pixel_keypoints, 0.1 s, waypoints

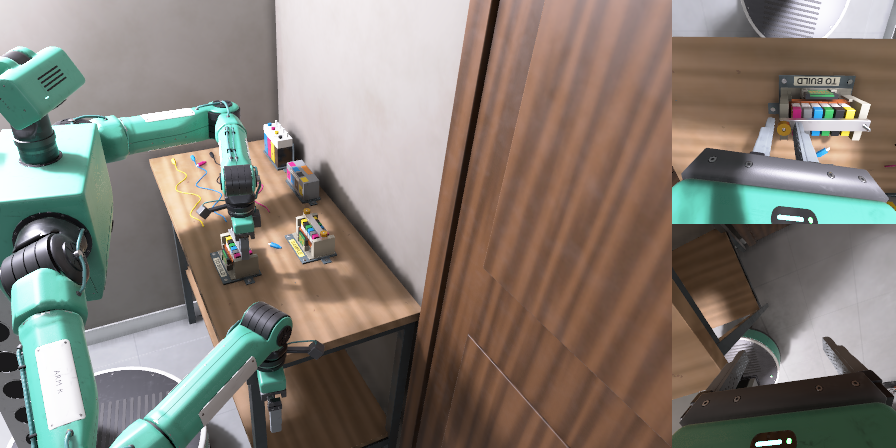R -131 353 1115, -3 82 57, 26 56 -79, 110. L -234 69 1424, -3 82 57, -26 -56 79, 28. Base. Camera 961, 3 -82 -57

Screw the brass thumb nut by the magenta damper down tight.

R432700500429723500440802500 L406480500400535491417542509 B500499500
